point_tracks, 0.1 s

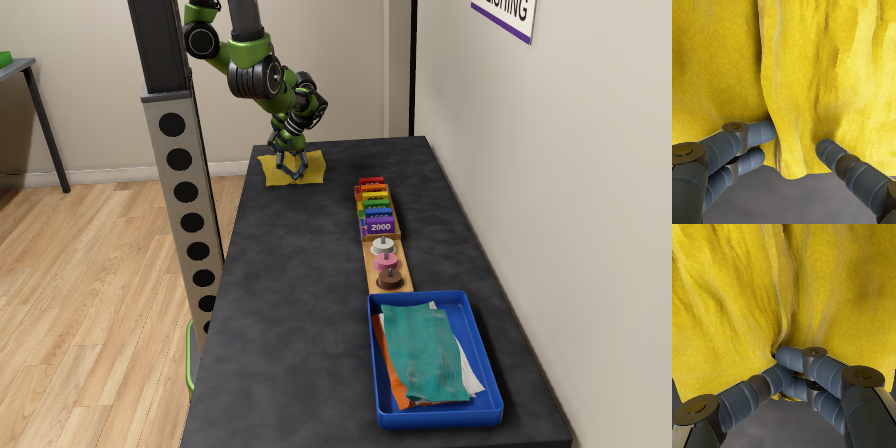R -129 -149 1690, 6 86 51, 100 -8 2, 0, tips 0 -2 140, 12 3 144, -12 4 143. L -159 -238 1848, 6 86 51, -99 11 -7, 33, tips 0 33 144, 12 -14 144, -12 -21 145. Base. Camera 737, -5 -86 -50
0: (289.2, 138.1, 1.629)
1: (289.8, 174.9, 1.690)
2: (296.3, 174.4, 1.690)
3: (0.000, -0.002, 0.140)
4: (0.012, 0.003, 0.144)
5: (-0.012, 0.004, 0.143)
10: (283.8, 118.3, 1.788)
11: (279.7, 153.2, 1.847)
12: (295.5, 151.6, 1.850)
13: (0.000, 0.033, 0.144)
14: (0.012, -0.014, 0.144)
15: (-0.012, -0.021, 0.145)
base: (0.000, 0.000, 0.000)

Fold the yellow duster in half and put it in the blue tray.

0: (289.1, 138.7, 1.630)
1: (289.7, 175.5, 1.691)
2: (296.2, 175.0, 1.691)
3: (0.000, 0.013, 0.131)
4: (0.012, -0.013, 0.135)
5: (-0.012, -0.009, 0.136)
10: (283.9, 118.9, 1.789)
11: (285.0, 153.2, 1.849)
12: (290.9, 152.6, 1.850)
13: (0.000, 0.005, 0.135)
14: (0.012, 0.004, 0.137)
15: (-0.012, 0.000, 0.138)
